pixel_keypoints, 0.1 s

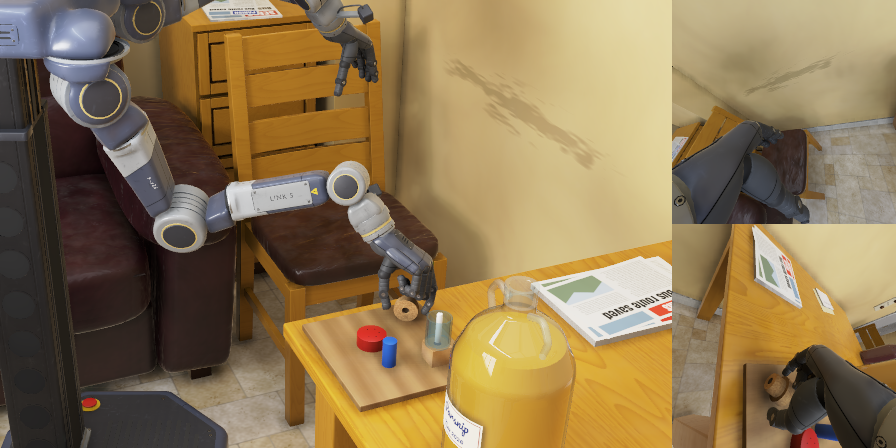R 121 139 1697, -7 95 29, 98 12 -18, 33, tips 15 14 124, 15 80 125, 6 43 74, -10 40 66, -22 39 59. L 40 -285 1997, 1 91 42, -60 34 -72, 96, tips 15 12 123, 21 -106 124, 4 -106 125, -13 -107 122, -28 -104 102. Base. Camera 950, 2 -88 -47

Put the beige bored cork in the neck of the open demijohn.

R573525489552616499585622498t500500500i500500500m500500500r500500500l500500500 L519202500502300500535279500 B500500500
